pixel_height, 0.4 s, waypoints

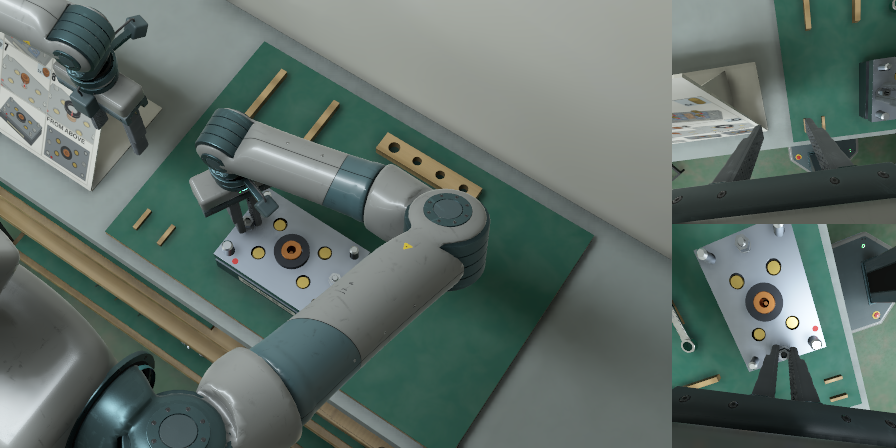R -178 1570 699, 0 100 -1, -89 0 -46, 16. L -368 1484 810, -1 100 0, 82 0 -57, 68. Base. Camera 1658, -2 92 40, 100 3 0

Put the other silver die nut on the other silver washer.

R247220085500500500492 L119131174500500500500 B500500500
